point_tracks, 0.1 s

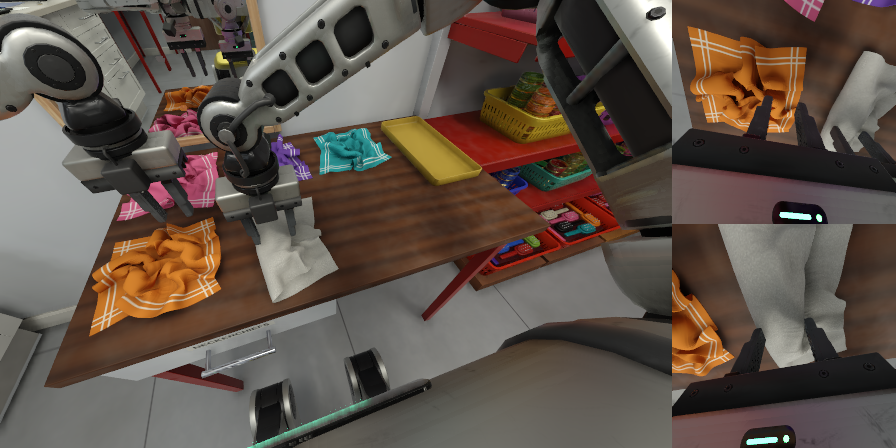R -112 15 406, -1 64 77, 95 -24 21, 53. L -271 -22 373, 0 64 77, 95 -24 20, 31. Base. Head -17 50. Camera 1100, 0 -64 -77
0: (255.4, 178.7, 0.314)
1: (252.5, 236.2, 0.399)
2: (293.0, 226.2, 0.414)
10: (119.1, 144.0, 0.281)
11: (189.0, 206.2, 0.378)
12: (155.6, 213.3, 0.368)
base: (0.000, 0.000, 0.000)
head: (-0.300, 0.876)

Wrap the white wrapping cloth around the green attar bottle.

0: (254.0, 178.6, 0.314)
1: (250.6, 236.3, 0.399)
2: (292.7, 225.9, 0.415)
10: (113.3, 143.0, 0.278)
11: (189.3, 204.6, 0.376)
12: (151.6, 213.4, 0.365)
